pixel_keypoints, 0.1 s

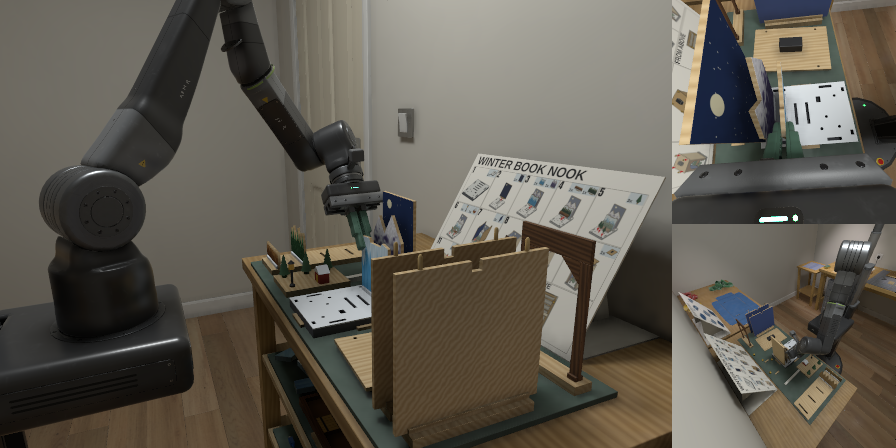R 55 36 895, 23 92 -32, -93 12 -35, 5. Base. Camera 377, -3 -97 -24

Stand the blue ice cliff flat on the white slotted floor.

R512444500535525502518529497 B500500500
